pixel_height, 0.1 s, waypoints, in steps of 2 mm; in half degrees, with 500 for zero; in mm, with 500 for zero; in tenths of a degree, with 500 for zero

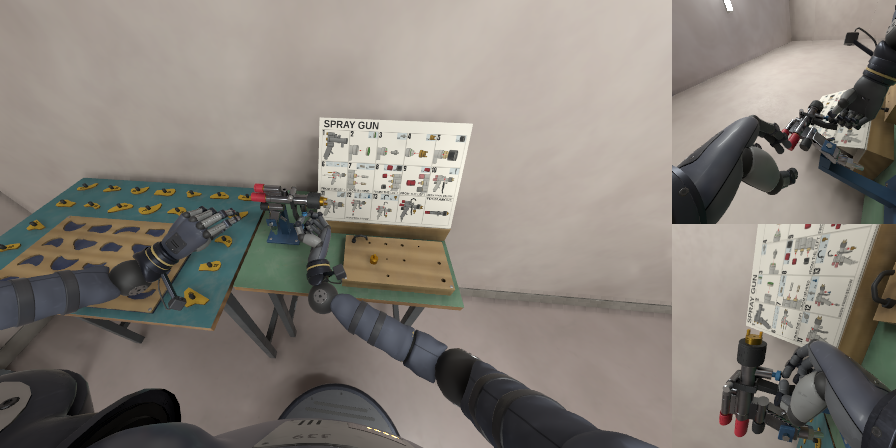R -95 426 421, -68 -46 57, 58 14 80, 0, tips 18 39 105, 19 57 108, 7 43 71, -10 40 63, -21 39 57. L -260 403 375, 49 26 83, -62 78 12, 30, tips 15 -25 125, 24 -70 125, 6 -69 126, -10 -40 66, -21 -40 59. Base. Camera 1392, 0 74 67, 100 0 0

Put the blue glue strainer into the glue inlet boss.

R300213483500500500500t500502499i501496498m500500498r500500498l500500499 L229220495500500499499t500500500i500501500m500500500r500500500l500500500 B500500500
